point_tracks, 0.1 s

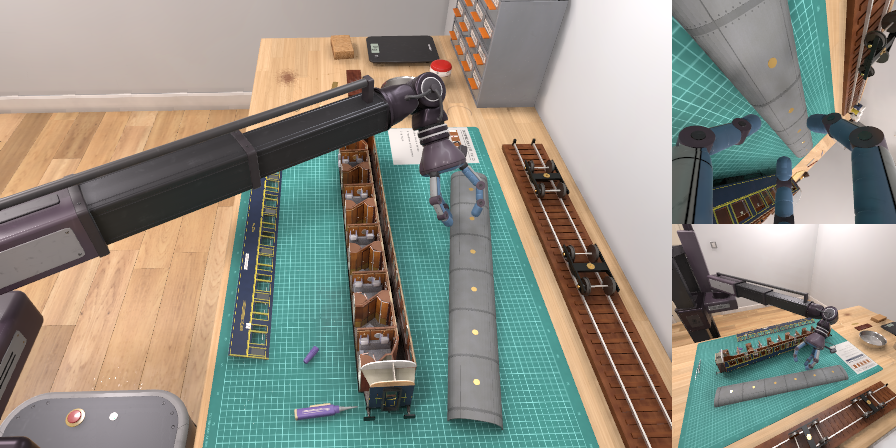R 240 -19 991, 30 95 9, 28 0 -96, 55, tips 0 -35 146, 31 18 147, -30 18 146. Camera 1521, 0 -69 -72
0: (438.9, 155.6, 0.980)
1: (446.3, 214.0, 1.026)
2: (465.7, 213.2, 0.955)
3: (0.000, -0.035, 0.146)
4: (0.031, 0.018, 0.147)
5: (-0.030, 0.018, 0.146)

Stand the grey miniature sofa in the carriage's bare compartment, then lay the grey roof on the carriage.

0: (432.7, 170.8, 0.943)
1: (452.5, 226.6, 0.987)
2: (468.6, 226.7, 0.922)
3: (0.000, -0.032, 0.146)
4: (0.027, 0.015, 0.147)
5: (-0.027, 0.016, 0.146)
